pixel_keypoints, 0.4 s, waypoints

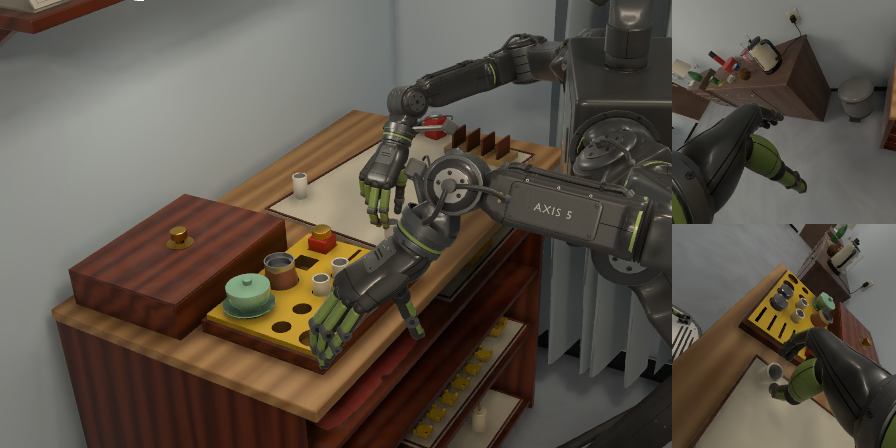R 106 -18 1819, 5 88 48, -53 43 -73, 46, tips 15 16 125, 23 78 126, 7 77 125, -10 40 66, -21 40 59. L 39 135 1097, 6 87 49, 98 -15 16, 96, tips 15 12 123, 21 -106 124, 4 -106 125, -13 -107 122, -28 -104 102. Base. Camera 1750, -6 -87 -49

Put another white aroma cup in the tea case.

R552418507560491504546509509t500506500i500494500m500494500r500500499l500500499 L528539500 B500500500
